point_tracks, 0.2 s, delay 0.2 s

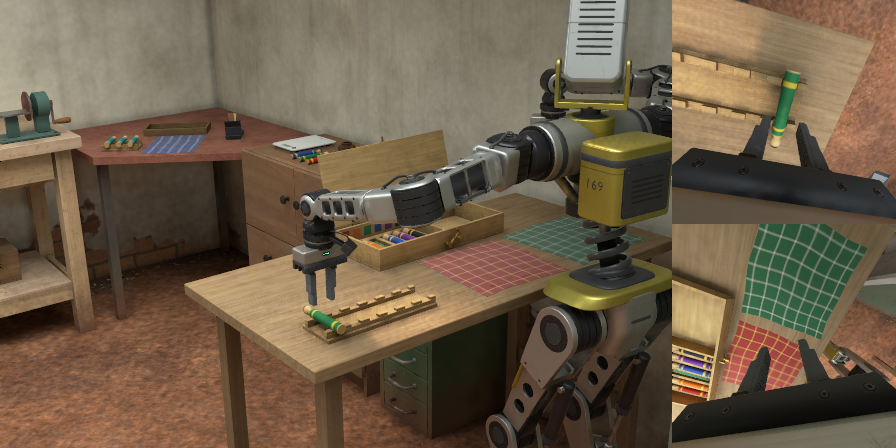R 568 -167 2268, 4 95 32, 94 8 -34, 40. L -31 157 1867, 3 95 32, -82 21 -54, 36. Base. Camera 833, -4 -95 -32
0: (552.2, 114.8, 2.229)
1: (538.7, 159.1, 2.278)
2: (561.9, 160.2, 2.258)
10: (318.5, 243.7, 1.828)
11: (309.9, 298.8, 1.851)
12: (331.2, 292.2, 1.882)
base: (0.000, 0.000, 0.000)

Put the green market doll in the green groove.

0: (552.2, 114.8, 2.229)
1: (538.7, 159.1, 2.278)
2: (561.9, 160.3, 2.258)
10: (320.1, 260.4, 1.841)
11: (311.5, 314.9, 1.865)
12: (332.7, 308.1, 1.894)
